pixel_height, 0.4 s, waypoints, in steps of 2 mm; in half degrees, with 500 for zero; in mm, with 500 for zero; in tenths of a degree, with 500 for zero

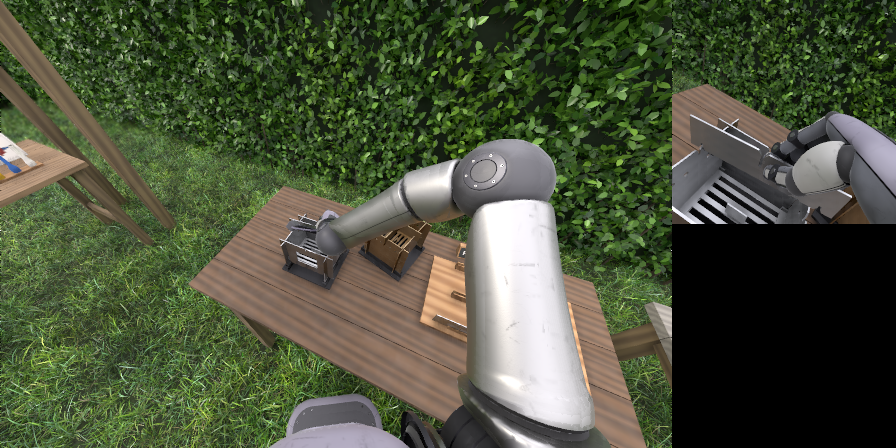R -51 500 426, -40 87 29, 39 -12 91, 0, tips 12 33 104, 20 43 106, 4 43 105, -8 36 47. Base. Camera 1496, 0 75 66, 100 0 0

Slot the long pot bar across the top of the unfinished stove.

R317230495503503507500t501515494i498494498m501493497r500500501 B500500500
